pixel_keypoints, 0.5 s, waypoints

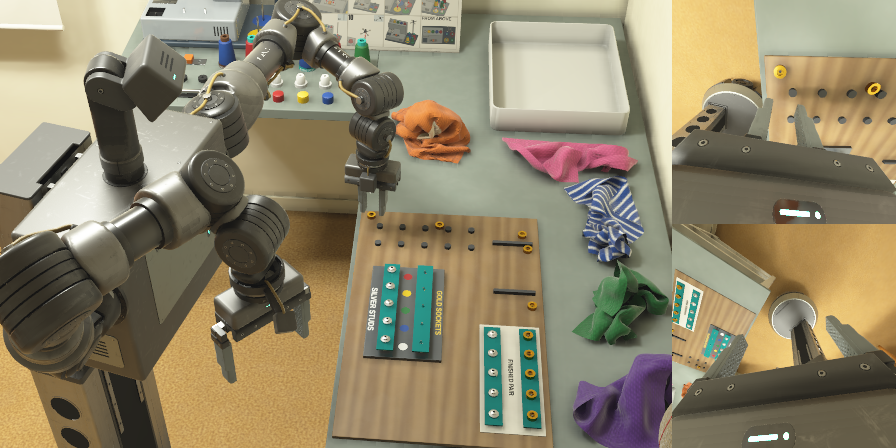R -94 168 1319, 3 75 66, -77 44 -46, 110. L 80 -36 2131, 3 75 66, 95 18 -25, 31. Base. Camera 1452, -3 -75 -66

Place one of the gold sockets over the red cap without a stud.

R422592500 L534400518546465520523464516 B500500500
